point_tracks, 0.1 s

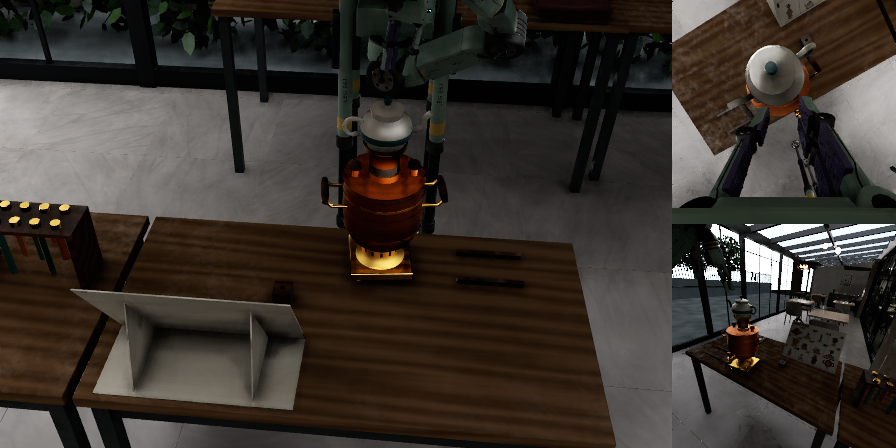R 132 -339 1547, -18 90 40, -81 -37 45, 34. Base. Camera 1243, 0 -77 -64
0: (410.2, 5.1, 1.498)
1: (408.4, 66.3, 1.535)
2: (386.8, 59.5, 1.559)
base: (0.000, 0.000, 0.000)

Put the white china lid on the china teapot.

0: (410.6, -2.6, 1.525)
1: (408.8, 57.7, 1.562)
2: (387.6, 51.0, 1.587)
